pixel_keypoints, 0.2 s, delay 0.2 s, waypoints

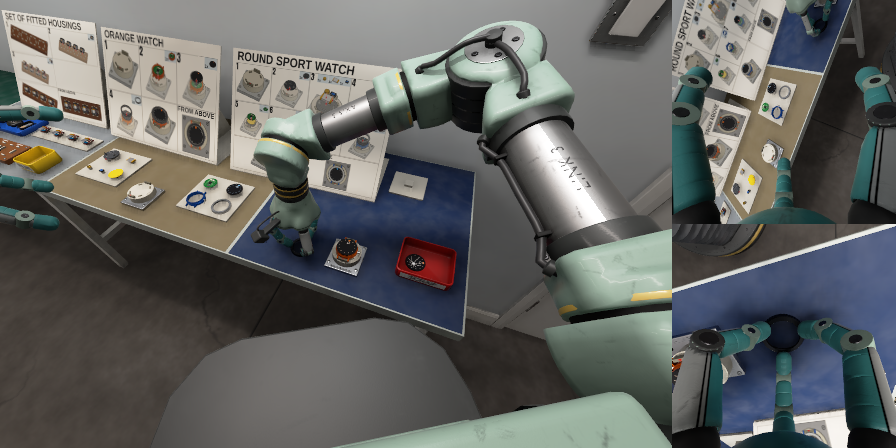R -77 41 596, 0 65 76, -42 -69 59, 33, tips 0 -24 145, 22 12 145, -22 12 145. L -400 -68 377, 66 3 75, 43 81 -41, 142, tips 0 82 147, 71 -41 147, -71 -41 147. Base. Camera 498, 0 -65 -76

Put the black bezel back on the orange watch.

R460453454470526468464506455t500510496i484491492m516491492 L096396500210495501211366500 B500500501
